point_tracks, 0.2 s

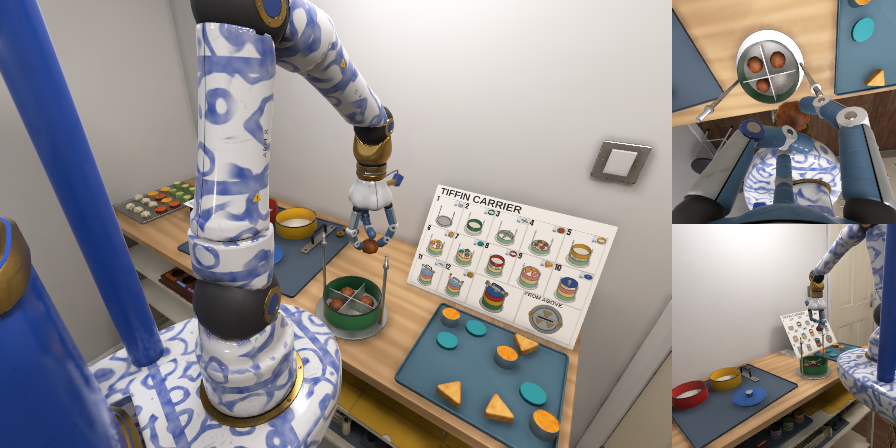R 72 33 751, 1 86 50, 23 49 -84, 36, tips 0 23 115, 24 14 147, -24 13 147. Base. Camera 648, 0 -87 -50
0: (369.5, 188.3, 0.690)
1: (363.4, 231.2, 0.774)
2: (371.2, 244.5, 0.727)
3: (0.000, 0.023, 0.115)
4: (0.024, 0.014, 0.147)
5: (-0.024, 0.013, 0.147)
base: (0.000, 0.000, 0.000)

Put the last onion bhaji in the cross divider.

0: (357.7, 206.8, 0.720)
1: (353.7, 248.2, 0.797)
2: (358.2, 258.2, 0.762)
4: (0.015, 0.013, 0.145)
5: (-0.015, 0.013, 0.144)
